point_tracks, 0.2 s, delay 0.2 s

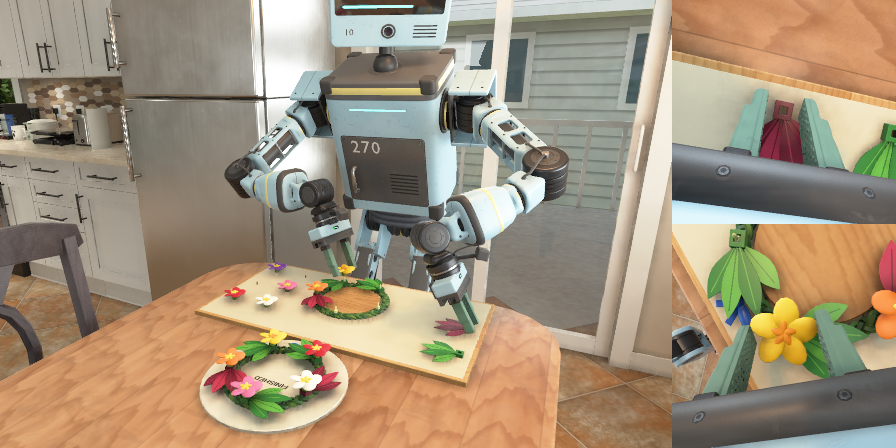R 20 115 1208, 34 94 -1, -68 24 -69, 52. L 290 214 1002, 44 90 7, -44 28 -86, 28. Base. Camera 1264, -1 -96 -29
0: (327.3, 223.8, 1.210)
1: (352.0, 263.2, 1.233)
2: (333.4, 271.6, 1.183)
10: (446.2, 272.7, 0.994)
11: (467.6, 327.5, 0.981)
12: (471.8, 317.2, 1.023)
base: (0.000, 0.000, 0.000)

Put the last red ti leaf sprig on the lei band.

0: (327.3, 224.9, 1.211)
1: (350.7, 264.8, 1.231)
2: (334.7, 272.1, 1.187)
10: (445.9, 273.7, 0.994)
11: (467.2, 328.5, 0.981)
12: (471.5, 318.2, 1.023)
